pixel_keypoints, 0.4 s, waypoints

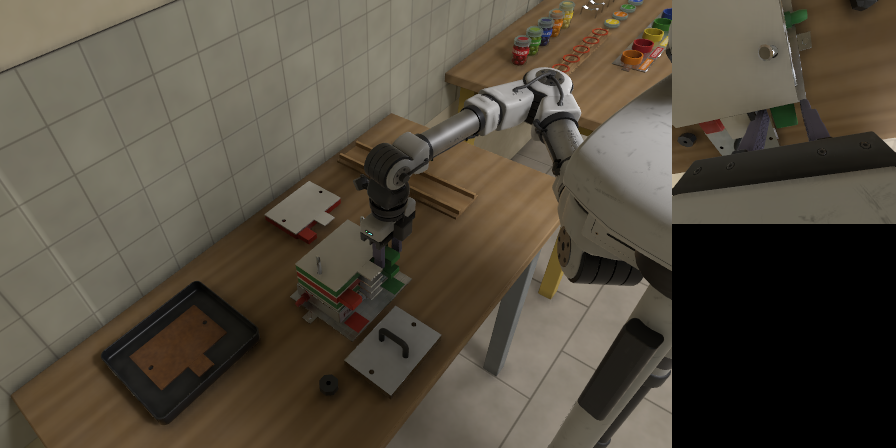R 106 60 1009, 7 71 70, 67 -56 49, 44. Base. Camera 856, -7 -71 -70

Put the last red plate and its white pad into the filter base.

R549450467 B500500500
